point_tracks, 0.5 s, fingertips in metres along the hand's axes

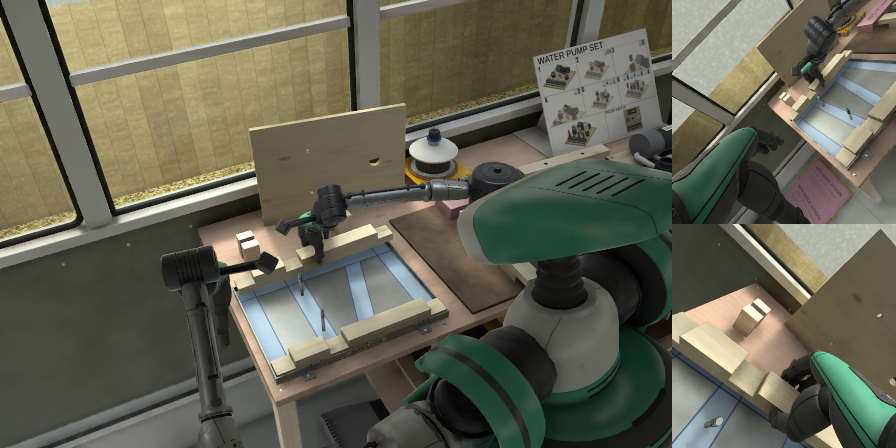R -49 65 1391, 10 78 61, -44 -52 73, 32, tips 15 23 124, 21 70 126, 4 70 125, -13 69 122, -27 69 109. L -187 150 1016, 5 80 60, 16 59 -79, 96, tips 15 12 123, 21 -106 124, 4 -106 125, -13 -107 122, -28 -104 102. Base. Camera 950, -6 -79 -60
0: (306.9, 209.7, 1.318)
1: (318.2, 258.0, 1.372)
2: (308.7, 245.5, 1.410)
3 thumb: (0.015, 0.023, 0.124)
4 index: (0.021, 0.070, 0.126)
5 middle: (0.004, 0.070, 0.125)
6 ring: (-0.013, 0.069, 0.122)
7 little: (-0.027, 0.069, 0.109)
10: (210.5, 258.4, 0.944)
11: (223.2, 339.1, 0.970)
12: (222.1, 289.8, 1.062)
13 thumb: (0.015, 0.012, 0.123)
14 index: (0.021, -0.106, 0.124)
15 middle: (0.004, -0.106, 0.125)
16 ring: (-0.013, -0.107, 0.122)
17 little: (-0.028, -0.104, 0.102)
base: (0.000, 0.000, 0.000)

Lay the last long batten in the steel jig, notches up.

0: (308.3, 210.8, 1.317)
1: (317.3, 257.1, 1.379)
2: (310.5, 248.2, 1.405)
3 thumb: (0.015, 0.057, 0.111)
4 index: (0.021, 0.050, 0.120)
5 middle: (0.005, 0.061, 0.122)
6 ring: (-0.012, 0.064, 0.120)
7 little: (-0.027, 0.068, 0.110)
10: (210.9, 258.3, 0.944)
11: (223.7, 339.0, 0.970)
12: (222.5, 289.7, 1.062)
